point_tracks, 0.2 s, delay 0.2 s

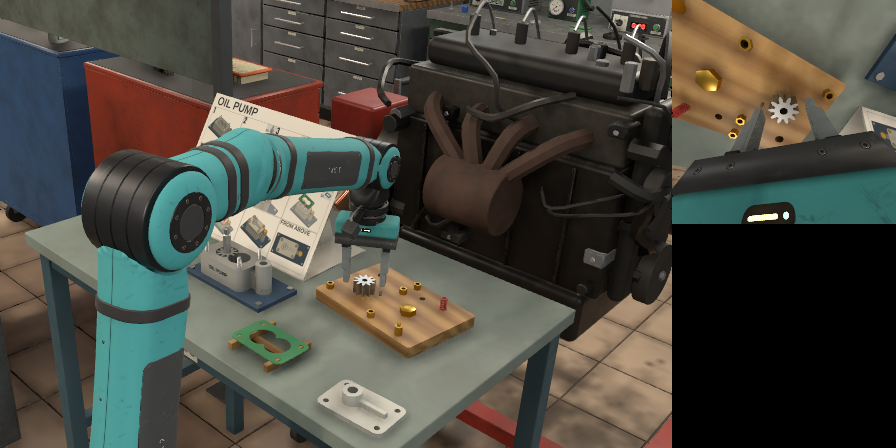R 53 97 1425, -3 90 43, -98 -11 15, 57. Camera 1583, 4 -91 -42
0: (367.1, 216.8, 1.374)
1: (384.3, 278.0, 1.419)
2: (343.4, 273.2, 1.430)

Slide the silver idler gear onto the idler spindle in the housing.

0: (367.3, 216.8, 1.374)
1: (377.2, 277.2, 1.421)
2: (350.7, 274.1, 1.428)
